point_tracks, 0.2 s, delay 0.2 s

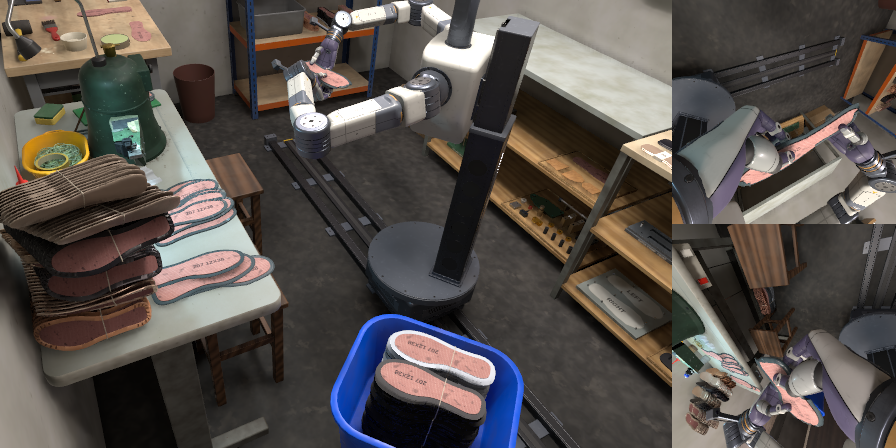R -87 -574 1863, -38 57 -73, -20 72 67, 0, tips 16 37 124, 21 52 126, 4 50 125, -12 48 122, -28 49 109. L -44 -501 1781, 52 -56 65, 17 -68 -72, 3, tips 15 -35 125, 22 -52 126, 4 -53 125, -12 -53 122, -28 -54 109. Base. Camera 1706, 6 -76 -65
0: (323.9, 53.7, 1.950)
1: (311.4, 62.1, 1.856)
2: (310.5, 67.2, 1.870)
3: (0.016, 0.037, 0.124)
4: (0.021, 0.052, 0.126)
5: (0.004, 0.050, 0.125)
6: (-0.012, 0.048, 0.122)
7: (-0.028, 0.049, 0.109)
10: (302.8, 92.0, 1.703)
11: (322.8, 75.6, 1.773)
12: (321.9, 81.3, 1.789)
13: (0.015, -0.035, 0.125)
14: (0.022, -0.052, 0.126)
15: (0.004, -0.053, 0.125)
16: (-0.012, -0.053, 0.122)
17: (-0.028, -0.054, 0.109)
base: (0.000, 0.000, 0.000)

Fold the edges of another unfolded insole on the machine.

0: (324.0, 53.6, 1.950)
1: (311.4, 62.0, 1.856)
2: (310.5, 67.2, 1.870)
3: (0.017, 0.053, 0.119)
4: (0.020, 0.042, 0.122)
5: (0.005, 0.047, 0.123)
6: (-0.012, 0.046, 0.121)
10: (302.8, 92.0, 1.703)
11: (322.8, 75.9, 1.774)
12: (321.9, 80.9, 1.788)
13: (0.017, -0.052, 0.119)
14: (0.020, -0.041, 0.122)
15: (0.004, -0.052, 0.124)
16: (-0.012, -0.047, 0.122)
17: (-0.028, -0.049, 0.109)
